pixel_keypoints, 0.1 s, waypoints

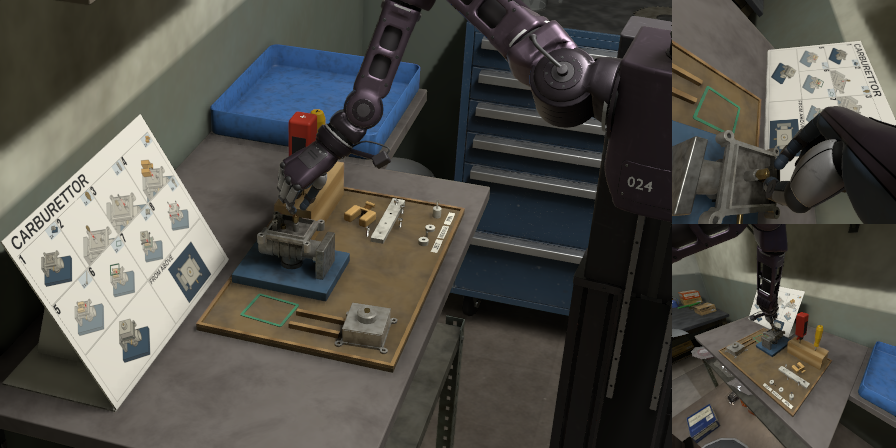R -66 -27 1864, -25 71 66, -75 28 -59, 5, tips 13 25 103, 14 47 103, 5 37 62, -8 34 55, -18 33 50. Base. Camera 2002, 1 -85 -53

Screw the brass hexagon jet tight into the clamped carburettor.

R467384505465471499455476502t500499501i499507502m500500501r500500501l500500501 B500500500
